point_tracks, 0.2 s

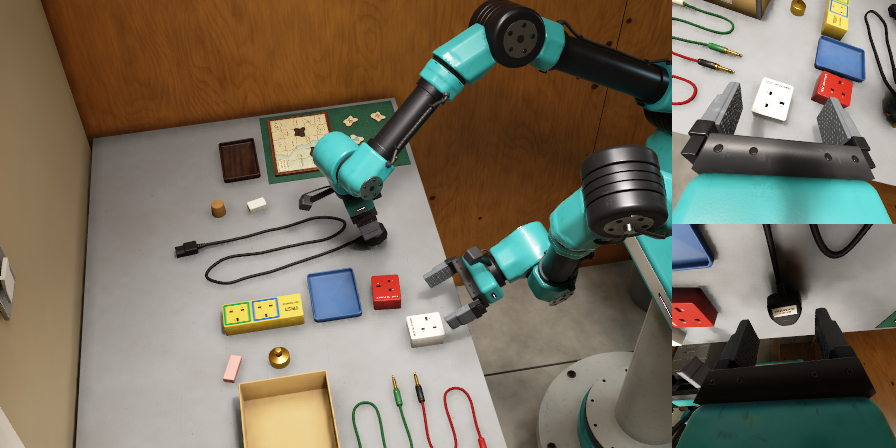R 61 -11 1801, 29 60 75, -26 -70 66, 70. L 200 142 1647, -85 51 15, -30 -69 66, 94. Camera 1386, -5 -68 -73
0: (348.4, 180.3, 1.711)
1: (371.2, 232.9, 1.771)
2: (358.6, 202.4, 1.831)
10: (497.5, 266.2, 1.629)
11: (430.4, 276.4, 1.685)
12: (453.6, 321.6, 1.609)

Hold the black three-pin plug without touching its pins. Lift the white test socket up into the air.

0: (348.4, 180.2, 1.711)
1: (371.1, 232.9, 1.771)
2: (358.6, 202.4, 1.831)
10: (497.5, 266.2, 1.629)
11: (430.3, 276.3, 1.684)
12: (453.5, 321.6, 1.609)
